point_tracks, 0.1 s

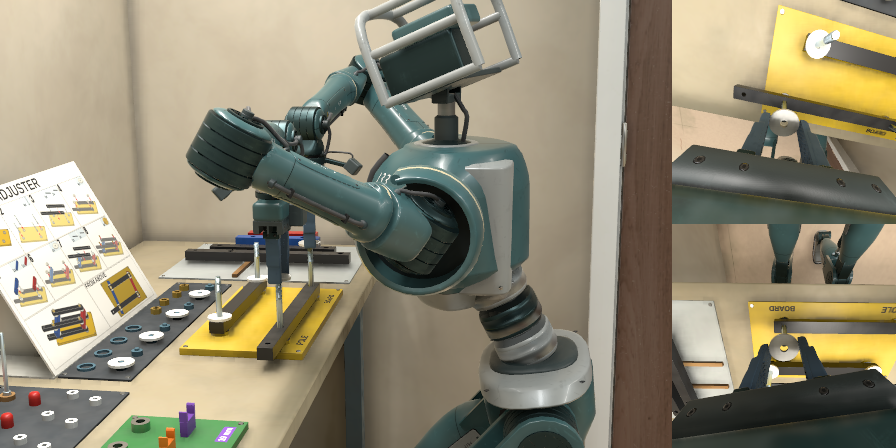R -48 26 1731, 2 98 21, 6 21 -98, 38. L -90 76 1500, 2 98 21, 18 -21 96, 39. Base. Camera 516, -2 -98 -21
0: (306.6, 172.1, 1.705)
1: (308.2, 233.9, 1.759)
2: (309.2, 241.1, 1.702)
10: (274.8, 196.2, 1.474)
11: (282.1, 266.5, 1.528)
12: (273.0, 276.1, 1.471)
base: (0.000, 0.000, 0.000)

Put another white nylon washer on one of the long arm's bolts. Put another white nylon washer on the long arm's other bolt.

0: (307.2, 172.6, 1.706)
1: (308.3, 235.1, 1.754)
2: (309.2, 240.9, 1.708)
10: (274.9, 197.5, 1.475)
11: (281.3, 268.5, 1.523)
12: (273.9, 276.4, 1.477)
